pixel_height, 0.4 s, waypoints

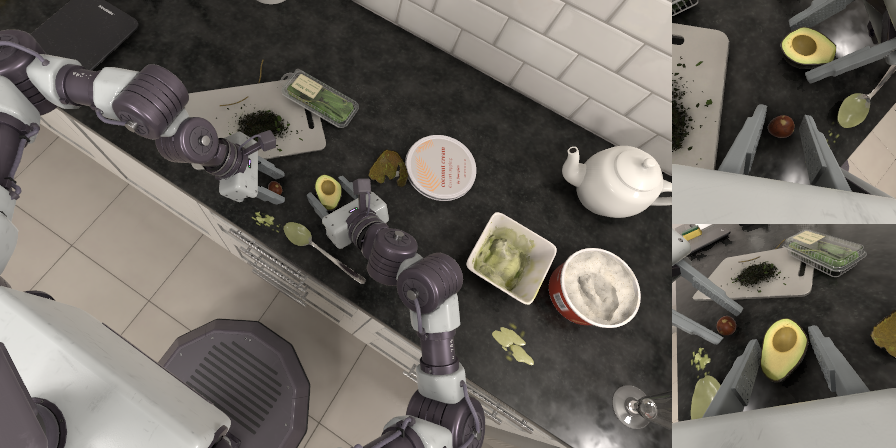R 28 771 341, -45 51 73, 85 0 52, 62. L -66 771 342, 58 82 2, 5 -1 -100, 44. Camera 789, 6 94 33, 100 -6 0

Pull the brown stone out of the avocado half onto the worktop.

R326189021500500500506 L278186022500500500510
